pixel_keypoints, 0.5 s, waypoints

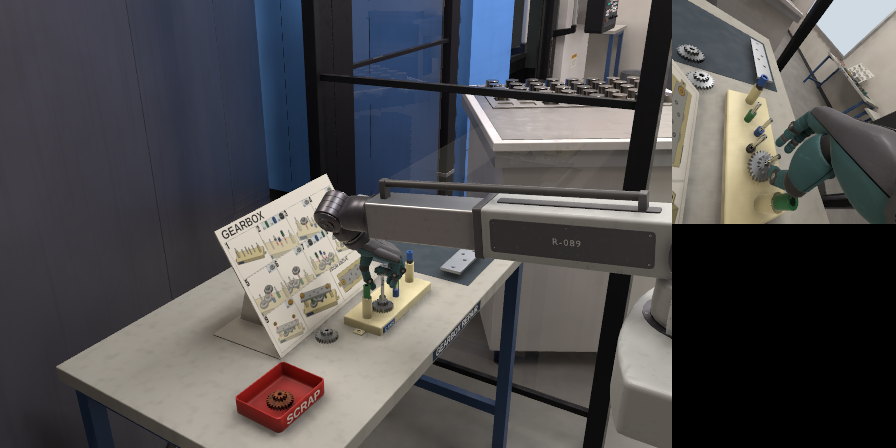R 105 134 1432, 4 91 40, 95 -16 26, 29, tips 15 25 122, 24 69 123, 6 69 123, -8 29 69, -18 31 61. Base. Camera 778, -3 -92 -39

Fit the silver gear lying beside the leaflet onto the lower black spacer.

R528483468520564460537551477t500500500i500500500m501500500r499502506l500501506 B500500500
